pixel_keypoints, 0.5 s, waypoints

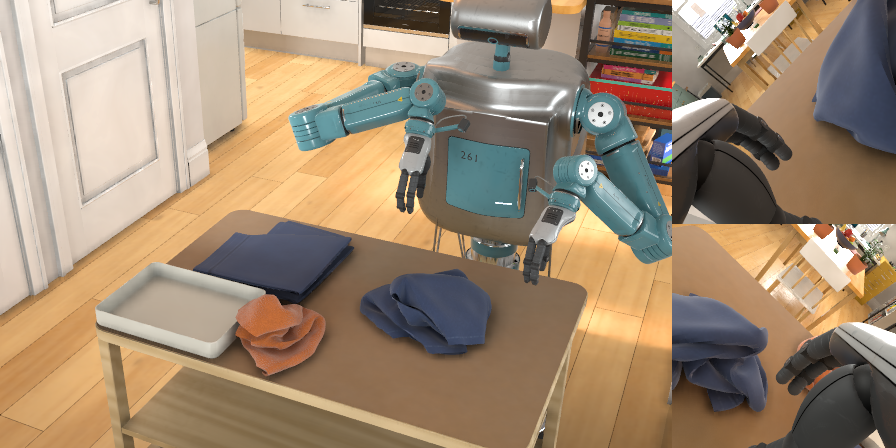R 167 -52 1848, 0 88 47, -42 43 -80, 60, tips 15 9 124, 21 84 125, 4 84 126. L 416 97 1783, -8 92 37, 51 -29 81, 58, tips 15 -11 125, 21 -84 126, 4 -85 125. Base. Camera 1829, 0 -88 -47

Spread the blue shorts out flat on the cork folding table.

R579387500582452499571474502t500500500i500501500m500500499 L708489500704560499692578502t500501500i500503500m500503500 B500500500
